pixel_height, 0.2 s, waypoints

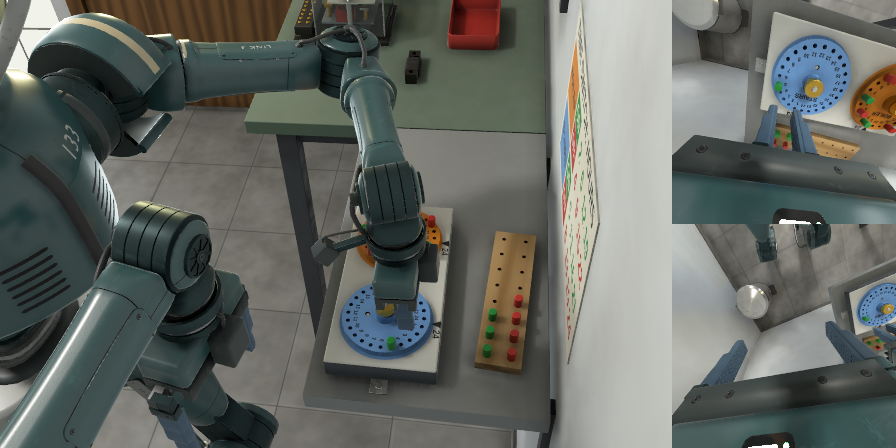R -176 638 403, 0 100 0, 36 0 93, 110. L 17 783 592, 6 100 -1, 18 0 98, 20. Base. Camera 885, -7 72 69, 100 9 0

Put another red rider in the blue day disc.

R216388247 L466280113500500500500 B500500500
